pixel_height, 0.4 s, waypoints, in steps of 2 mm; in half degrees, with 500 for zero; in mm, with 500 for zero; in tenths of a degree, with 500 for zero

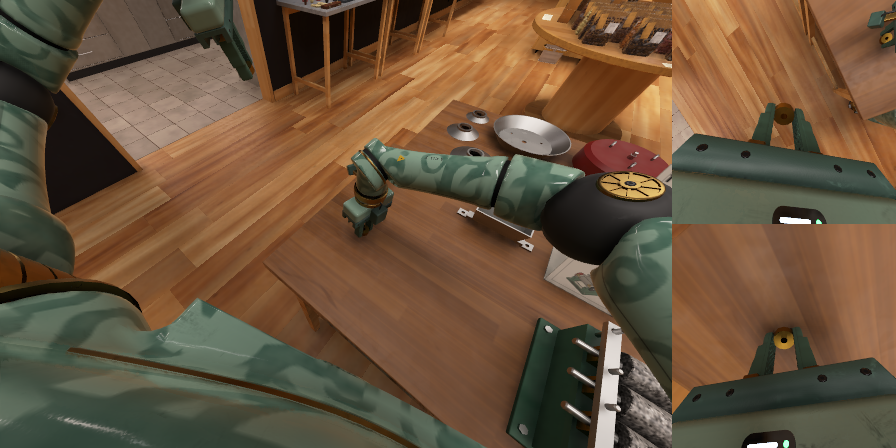R 72 482 325, 0 100 0, 80 0 60, 25. L -170 171 482, 14 94 32, 13 30 -94, 25. Base. Camera 1320, 0 82 58, 100 0 0

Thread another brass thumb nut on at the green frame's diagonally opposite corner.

R364222431499500501490 L244065574499500501475 B500500500
